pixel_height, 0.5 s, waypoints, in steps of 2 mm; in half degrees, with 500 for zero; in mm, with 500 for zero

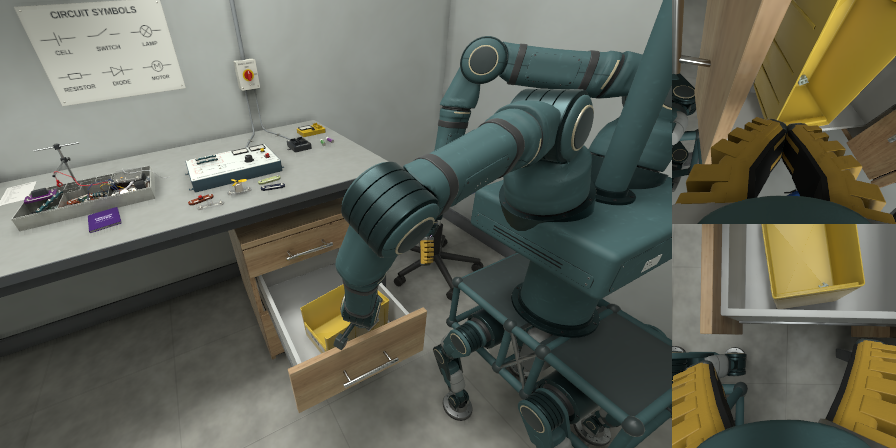R 177 627 802, -40 90 -20, -57 -8 82, 81. L 22 679 618, 5 79 61, -66 -43 62, 0. Camera 1197, -4 53 85, 100 7 0

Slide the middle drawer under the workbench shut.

R435228303499499500506 L378326257537482519500
